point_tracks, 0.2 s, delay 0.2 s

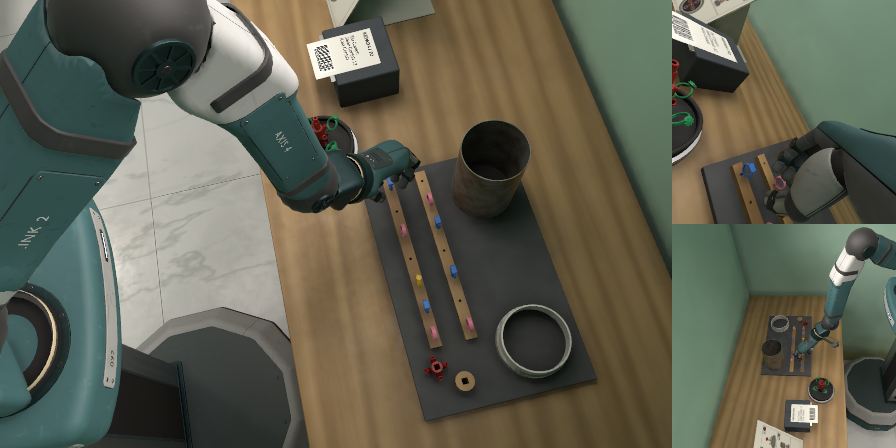R 82 -56 925, 20 38 90, 74 -66 11, 22, tips 15 28 124, 23 65 126, 6 65 125. Base. Camera 945, -8 -36 -93
0: (377.4, 147.2, 0.816)
1: (378.3, 195.0, 0.922)
2: (398.3, 177.2, 0.927)
3: (0.015, 0.028, 0.124)
4: (0.023, 0.065, 0.126)
5: (0.006, 0.065, 0.125)
base: (0.000, 0.000, 0.000)

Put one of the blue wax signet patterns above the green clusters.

0: (426.8, 181.7, 0.814)
1: (418.1, 218.5, 0.926)
2: (442.1, 205.1, 0.926)
base: (0.000, 0.000, 0.001)
